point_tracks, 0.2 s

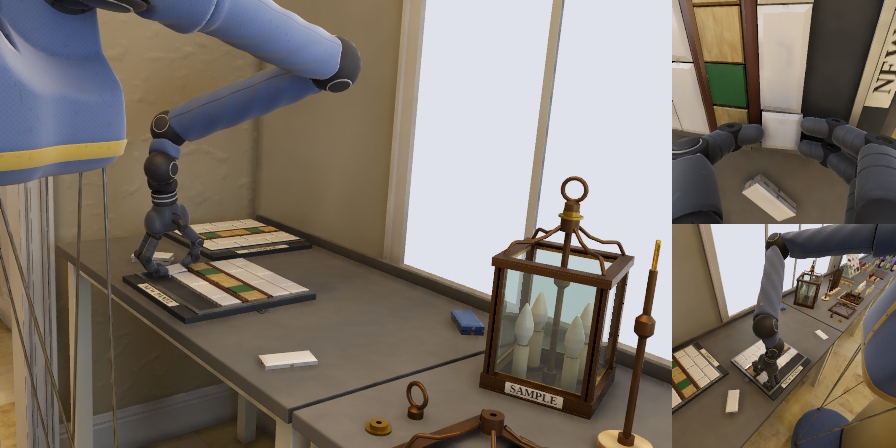R -403 111 1785, 2 92 39, -79 25 -55, 41, tips 0 -35 161, 15 28 159, -15 28 159. Base. Camera 553, 6 -97 -22
0: (166.5, 223.4, 1.737)
1: (183.1, 264.6, 1.802)
2: (160.3, 271.7, 1.768)
3: (0.000, -0.035, 0.161)
4: (0.015, 0.028, 0.159)
5: (-0.015, 0.028, 0.159)
base: (0.000, 0.000, 0.000)

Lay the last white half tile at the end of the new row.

0: (163.7, 222.6, 1.748)
1: (179.9, 265.5, 1.800)
2: (162.7, 271.2, 1.774)
3: (0.000, -0.027, 0.158)
4: (0.015, 0.022, 0.157)
5: (-0.015, 0.021, 0.156)
base: (0.000, 0.000, -0.001)
